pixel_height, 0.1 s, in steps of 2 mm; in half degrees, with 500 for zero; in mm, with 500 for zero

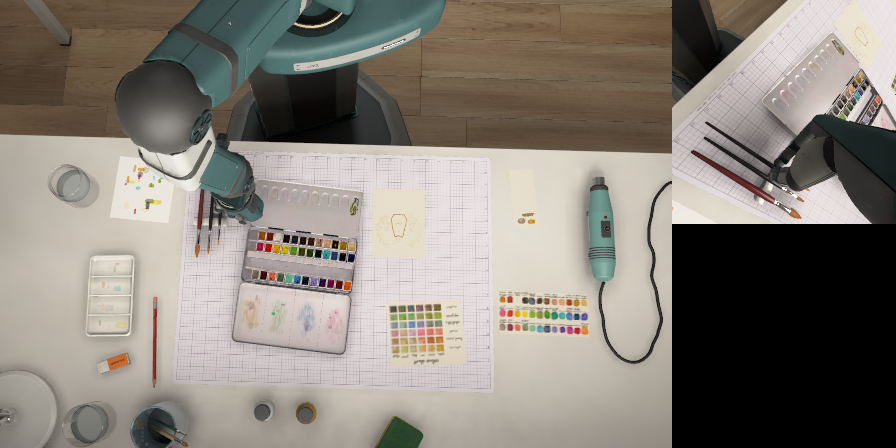R -219 1235 260, -65 76 -3, 75 64 -19, 0, tips 15 35 125, 16 53 126, 6 44 73. Camera 2021, 0 98 19, 100 0 0

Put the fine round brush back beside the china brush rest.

R223211389501500500500t500503499i499502499m500500501
